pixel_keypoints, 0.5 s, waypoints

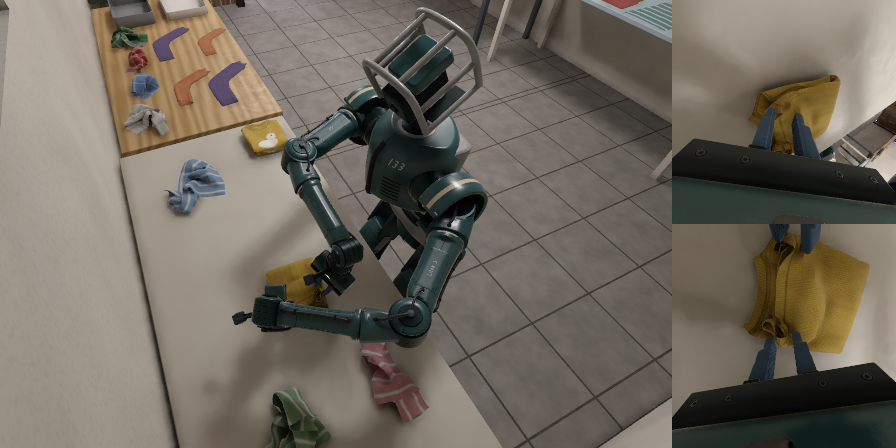R -38 175 1112, -31 51 80, -69 -70 18, 24. L -144 217 1071, 2 14 99, -4 -99 14, 24. Base. Camera 1879, 1 -64 -77

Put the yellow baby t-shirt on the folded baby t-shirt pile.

R499547477493590475481569481 L433615464440601469442632464 B500500500
